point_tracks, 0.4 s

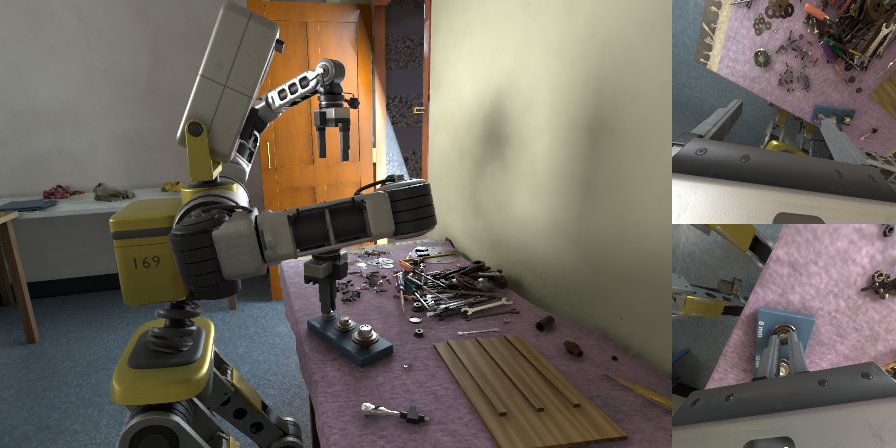R -17 188 939, 4 97 25, 52 -23 82, 12. L -8 -184 1100, 3 97 25, 50 20 -84, 110. Base. Camera 472, -4 -97 -25
0: (325.2, 255.8, 0.909)
1: (323.7, 308.6, 0.926)
2: (331.2, 303.1, 0.952)
10: (330.5, 107.2, 1.070)
11: (344.7, 155.6, 1.045)
12: (320.6, 152.5, 1.155)
base: (0.000, 0.000, 0.000)

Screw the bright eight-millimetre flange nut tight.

0: (325.2, 255.8, 0.909)
1: (324.5, 307.3, 0.932)
2: (330.4, 304.2, 0.946)
10: (330.6, 107.3, 1.070)
11: (344.8, 155.6, 1.046)
12: (320.7, 152.6, 1.155)
